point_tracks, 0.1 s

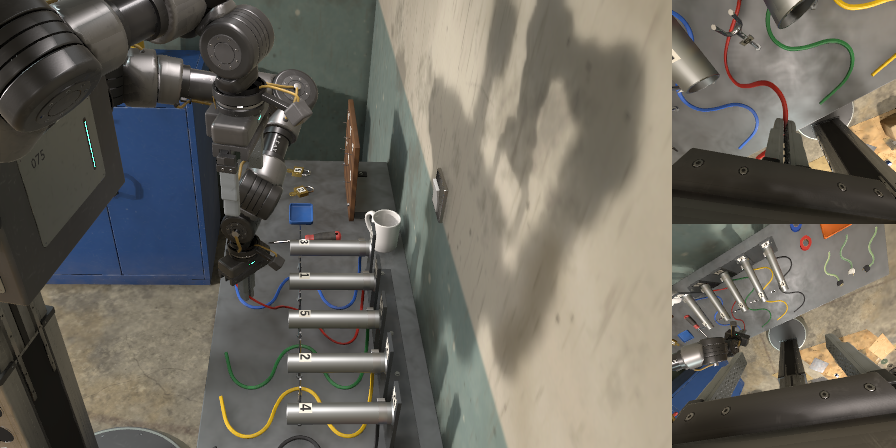R -130 -59 890, -5 78 62, -17 61 -78, 110. L -201 156 1409, -4 79 62, -67 43 -60, 4. Camera 1133, 5 -78 -62
0: (239.8, 105.7, 0.816)
1: (255.6, 157.5, 0.941)
2: (230.0, 208.1, 0.840)
10: (243.4, 251.9, 1.335)
11: (241.9, 294.8, 1.402)
12: (250.0, 289.5, 1.416)

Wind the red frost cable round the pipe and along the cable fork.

0: (239.9, 106.2, 0.815)
1: (255.7, 158.0, 0.940)
2: (230.0, 208.7, 0.839)
10: (248.5, 229.7, 1.301)
11: (247.2, 274.0, 1.370)
12: (253.9, 269.5, 1.382)
